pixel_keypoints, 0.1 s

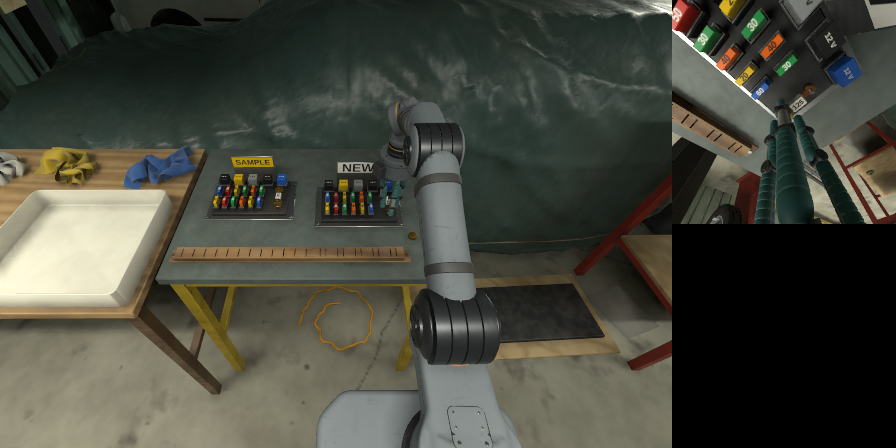R 165 -55 973, 0 67 74, -1 -74 67, 31. Base. Head 0 49. Camera 755, 0 -66 -75

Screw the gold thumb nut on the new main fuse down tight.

R558422492554478493552460493
